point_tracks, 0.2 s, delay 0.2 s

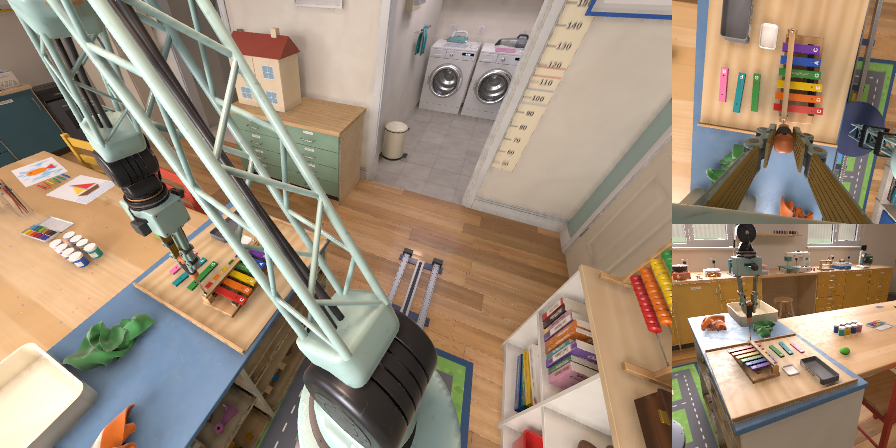R -447 112 808, 0 72 69, 90 31 -32, 31. Camera 1648, 0 -72 -69
0: (169.6, 232.5, 0.725)
1: (180.4, 257.4, 0.816)
2: (192.7, 263.4, 0.800)

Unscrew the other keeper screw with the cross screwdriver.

0: (169.2, 233.0, 0.726)
1: (182.7, 261.1, 0.808)
2: (189.8, 260.1, 0.811)
